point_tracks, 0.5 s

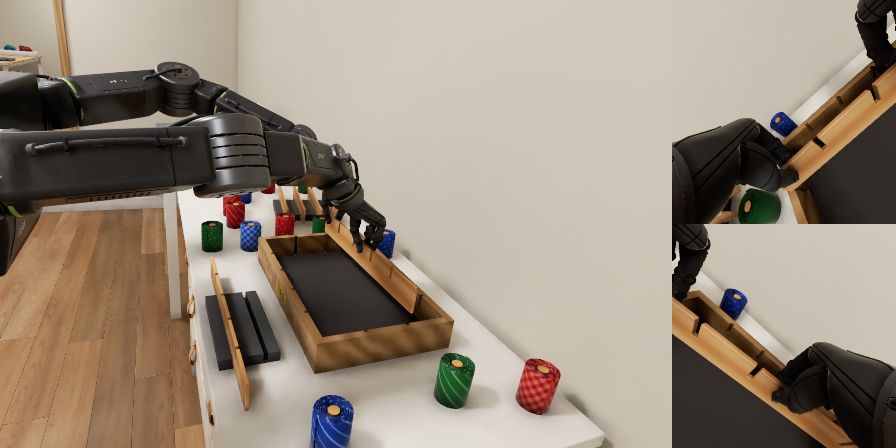R 57 49 914, -9 93 36, 93 -5 37, 0, tips 12 33 104, 20 45 106, 5 45 105, -9 36 47, -18 35 42. L -6 -12 1058, -9 93 36, -92 6 -38, 4, tips 13 -29 105, 20 -45 106, 5 -46 106, -8 -34 56, -18 -33 49. Base. Camera 488, 9 -93 -36
0: (369.2, 191.5, 0.870)
1: (357.9, 246.9, 0.910)
2: (366.7, 246.2, 0.917)
3: (0.012, 0.033, 0.104)
4: (0.020, 0.045, 0.106)
5: (0.005, 0.045, 0.105)
6: (-0.009, 0.036, 0.047)
7: (-0.018, 0.035, 0.042)
10: (337.1, 169.5, 1.014)
11: (327.7, 218.2, 1.053)
12: (337.0, 217.6, 1.062)
13: (0.013, -0.029, 0.105)
14: (0.020, -0.045, 0.106)
15: (0.005, -0.046, 0.106)
16: (-0.008, -0.034, 0.056)
17: (-0.018, -0.033, 0.049)
base: (0.000, 0.000, 0.000)

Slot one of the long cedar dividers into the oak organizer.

0: (369.5, 196.6, 0.872)
1: (357.6, 250.9, 0.915)
2: (366.3, 250.2, 0.922)
3: (0.019, 0.073, 0.077)
4: (0.014, 0.022, 0.093)
5: (0.003, 0.027, 0.092)
10: (338.1, 171.8, 1.015)
11: (329.1, 219.9, 1.057)
12: (336.8, 219.4, 1.065)
13: (0.019, -0.071, 0.078)
14: (0.012, -0.020, 0.093)
15: (0.003, -0.027, 0.093)
16: (-0.008, -0.034, 0.053)
17: (-0.017, -0.034, 0.047)
